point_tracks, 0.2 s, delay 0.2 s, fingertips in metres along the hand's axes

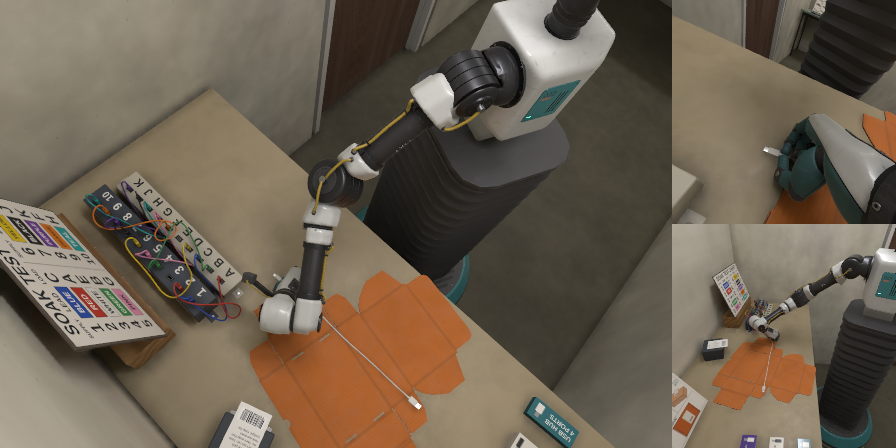R -139 154 1262, -35 17 92, 65 -67 37, 0, tips 18 38 105, 19 52 107, 6 43 72, -10 40 64, -21 39 57. Base. Camera 2041, 11 -40 -91
0: (294.6, 278.4, 1.152)
1: (279.8, 284.0, 1.259)
2: (285.0, 278.6, 1.266)
3 thumb: (0.018, 0.038, 0.105)
4 index: (0.019, 0.052, 0.107)
5 middle: (0.006, 0.043, 0.072)
6 ring: (-0.010, 0.040, 0.064)
7 little: (-0.021, 0.039, 0.057)
base: (0.000, 0.000, 0.000)

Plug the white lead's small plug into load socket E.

0: (294.7, 276.3, 1.137)
1: (279.8, 282.1, 1.244)
2: (285.1, 276.7, 1.252)
3 thumb: (0.018, 0.043, 0.104)
4 index: (0.020, 0.047, 0.105)
5 middle: (0.006, 0.043, 0.067)
6 ring: (-0.010, 0.040, 0.059)
7 little: (-0.021, 0.039, 0.055)
